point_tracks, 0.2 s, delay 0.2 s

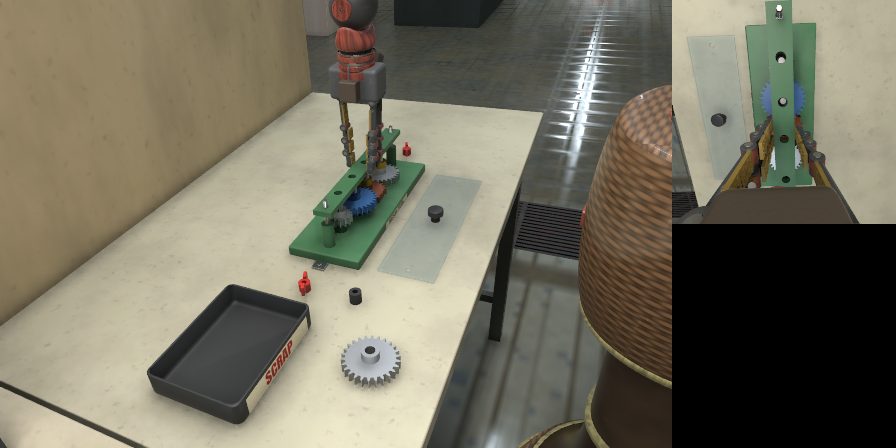R 50 -128 1015, 8 83 55, -91 -17 39, 34. Base. Camera 571, -8 -83 -55
0: (357.5, 96.3, 0.949)
1: (373.9, 158.2, 1.005)
2: (348.1, 154.7, 1.025)
base: (0.000, 0.000, 0.000)

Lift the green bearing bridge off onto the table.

0: (348.4, 60.6, 0.918)
1: (363.6, 126.2, 0.976)
2: (341.2, 123.6, 0.994)
